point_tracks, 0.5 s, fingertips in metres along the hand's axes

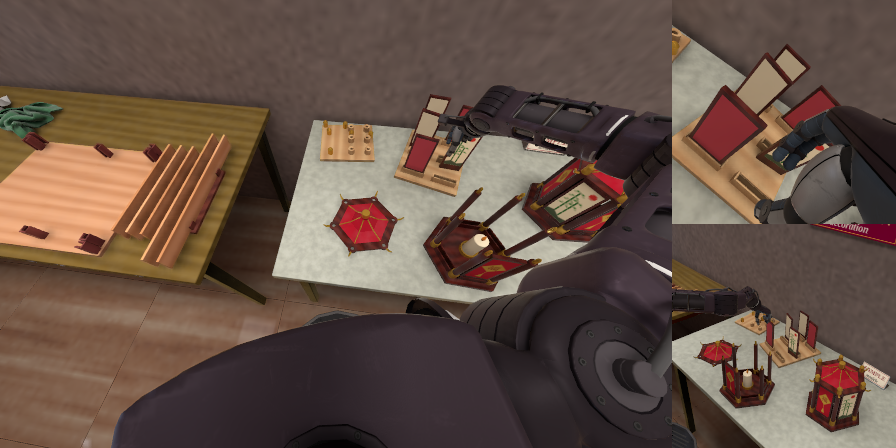R 322 -216 627, 0 48 87, 34 -82 46, 34, tips 12 16 105, 20 62 105, 6 63 105, -9 34 55, -18 33 50. Base. Camera 693, 0 -47 -88
0: (473.1, 105.2, 0.522)
1: (448.9, 152.3, 0.614)
2: (450.9, 139.4, 0.639)
3 thumb: (0.012, 0.016, 0.105)
4 index: (0.020, 0.062, 0.105)
5 middle: (0.006, 0.063, 0.105)
6 ring: (-0.009, 0.034, 0.055)
7 little: (-0.018, 0.033, 0.050)
base: (0.000, 0.000, 0.000)

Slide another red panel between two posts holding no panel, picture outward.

0: (450.4, 87.4, 0.576)
1: (430.7, 132.6, 0.670)
2: (434.3, 121.4, 0.694)
3 thumb: (0.013, 0.015, 0.105)
4 index: (0.020, 0.062, 0.106)
7 little: (-0.018, 0.033, 0.049)
